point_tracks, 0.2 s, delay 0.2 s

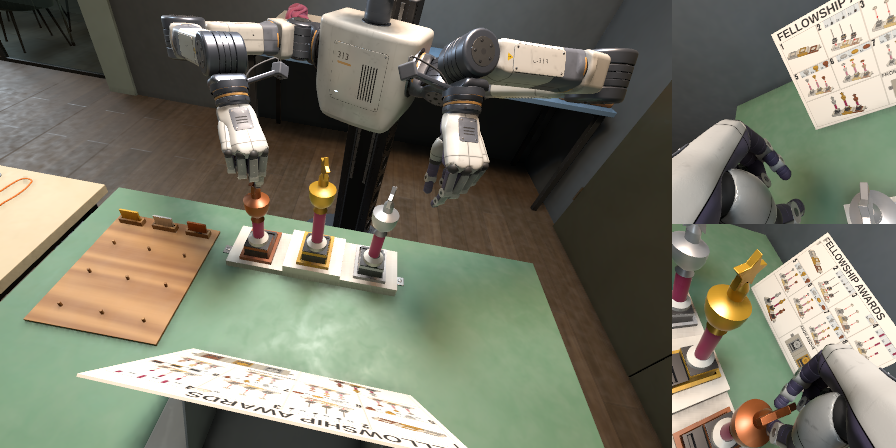R -160 -91 644, -12 70 70, 46 66 -59, 4, tips 14 33 124, 16 59 126, 6 44 74, -10 40 66, -22 39 59. L 173 -54 581, -20 69 69, -15 -72 68, 11, tips 15 -29 125, 16 -65 125, 7 -43 74, -10 -40 66, -21 -39 60. Base. Camera 1417, 12 -71 -69
0: (250.3, 121.0, 0.560)
1: (252.2, 173.7, 0.651)
2: (256.0, 180.6, 0.637)
3: (0.014, 0.033, 0.124)
4: (0.016, 0.059, 0.126)
5: (0.006, 0.044, 0.074)
6: (-0.010, 0.040, 0.066)
7: (-0.022, 0.039, 0.059)
10: (463.6, 133.2, 0.498)
11: (428.8, 187.1, 0.592)
12: (434.9, 198.5, 0.571)
13: (0.015, -0.029, 0.125)
14: (0.016, -0.065, 0.125)
15: (0.007, -0.043, 0.074)
16: (-0.010, -0.040, 0.066)
17: (-0.021, -0.039, 0.060)
base: (0.000, 0.000, 0.000)

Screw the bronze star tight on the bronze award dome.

0: (250.4, 121.2, 0.560)
1: (257.1, 174.7, 0.651)
2: (251.8, 180.1, 0.637)
3: (0.020, 0.070, 0.106)
4: (0.023, 0.024, 0.106)
5: (0.007, 0.044, 0.069)
6: (-0.010, 0.040, 0.061)
7: (-0.020, 0.039, 0.056)
10: (463.5, 133.5, 0.498)
11: (428.8, 187.5, 0.592)
12: (434.8, 198.7, 0.571)
15: (0.007, -0.044, 0.074)
